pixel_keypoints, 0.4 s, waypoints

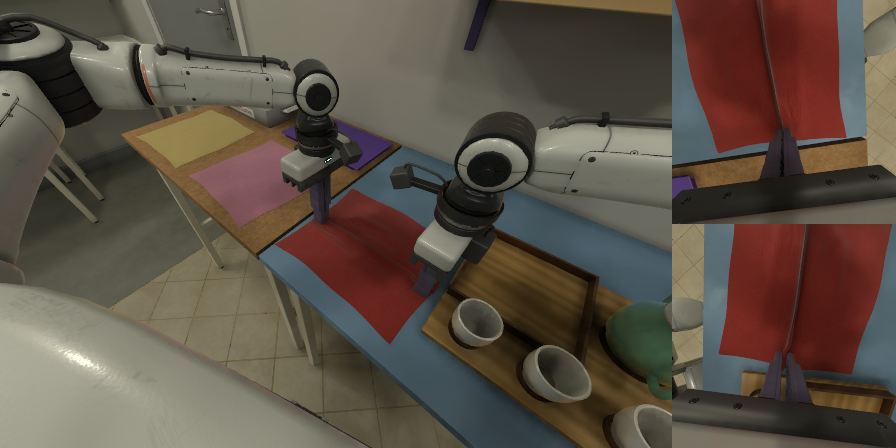R 153 105 438, 0 67 74, 67 -55 50, 9. L -31 -17 551, 0 68 73, -67 55 -50, 2. Base. Camera 1187, 0 -68 -74

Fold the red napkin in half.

R614514467586589476593576470 L482408479482483484487477479 B500500500
